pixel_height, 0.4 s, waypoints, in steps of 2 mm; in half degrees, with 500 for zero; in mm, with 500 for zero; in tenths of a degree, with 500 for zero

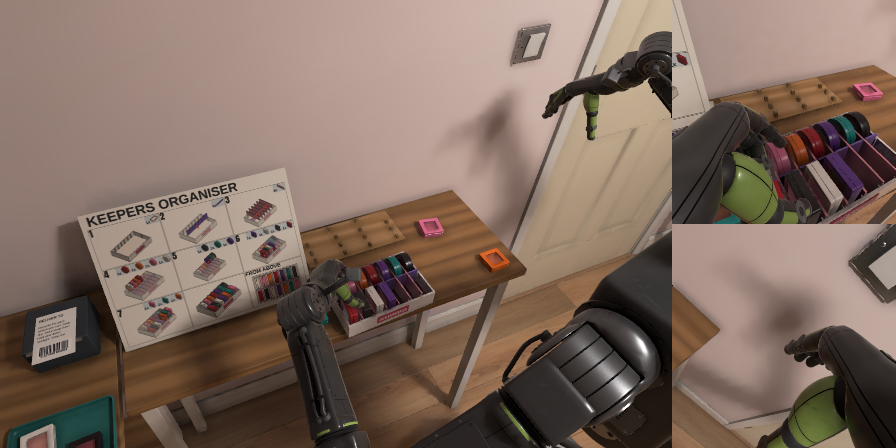R 540 543 909, 0 100 0, -54 0 84, 96, tips 15 -12 123, 21 106 124, 4 106 125, -13 107 122, -28 104 102. L 33 740 584, 58 78 25, 28 10 -96, 39, tips 15 -10 124, 15 -83 126, 7 -44 73, -10 -40 65, -21 -39 59. Base. Camera 1621, 0 69 73, 100 1 0

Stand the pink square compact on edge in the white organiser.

R568123539 L375264446520532536503t500503500i500497500m500500500r500500501l500500501 B500500500
